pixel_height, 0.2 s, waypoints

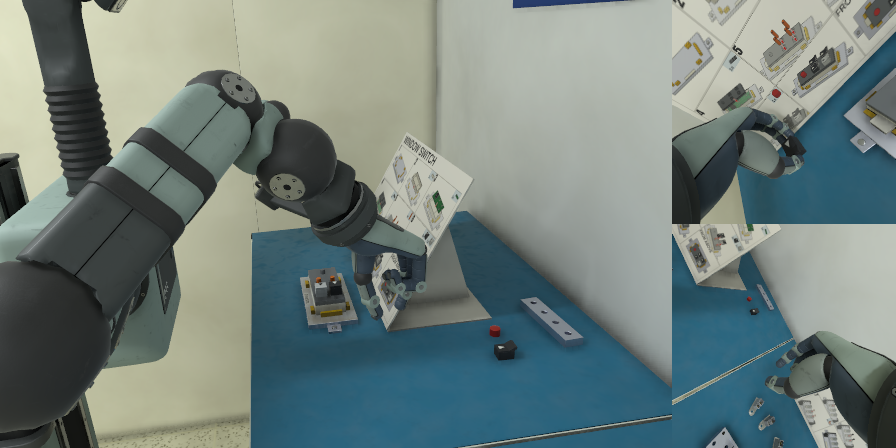R 40 284 514, 1 100 0, 88 -1 48, 8, tips 12 25 105, 13 54 105, 5 36 62, -8 34 55. L -38 432 1138, -16 99 -2, -97 -16 -18, 25, tips 13 -20 104, 20 -58 105, 5 -58 105, -9 -36 47. Base. Camera 517, -2 35 94, 100 6 0

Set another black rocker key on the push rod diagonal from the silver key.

R388303233500499500499t500499499i499501500m500500500r500500500 L330230086500481500486t501487497i499507498m500507498r500500501 B500500500
